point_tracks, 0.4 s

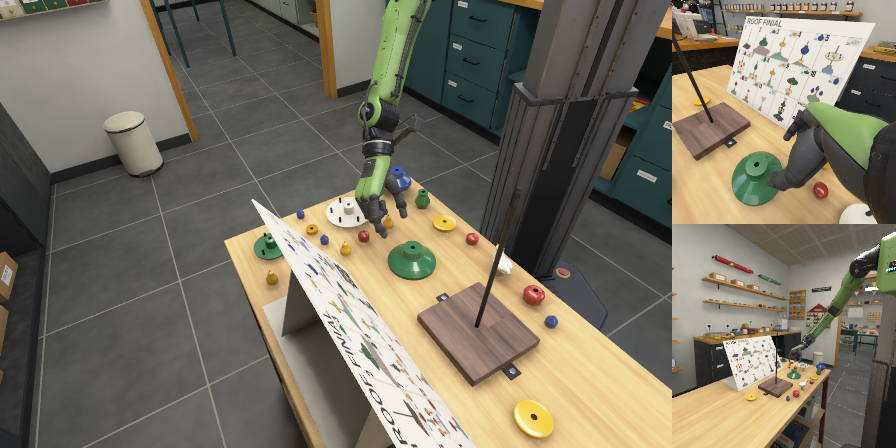R 118 -4 785, 44 83 33, -63 55 -55, 38, tips 15 10 125, 15 83 126, 6 44 74, -10 40 66. Camera 1403, -8 -74 -67
0: (368.2, 170.2, 0.745)
1: (399.5, 213.7, 0.801)
2: (384.0, 229.2, 0.769)
3: (0.015, 0.010, 0.125)
4: (0.015, 0.083, 0.126)
5: (0.006, 0.044, 0.074)
6: (-0.010, 0.040, 0.066)

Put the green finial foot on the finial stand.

0: (367.9, 172.4, 0.769)
1: (399.0, 214.8, 0.823)
2: (383.1, 229.7, 0.792)
4: (0.015, 0.083, 0.125)
5: (0.006, 0.044, 0.075)
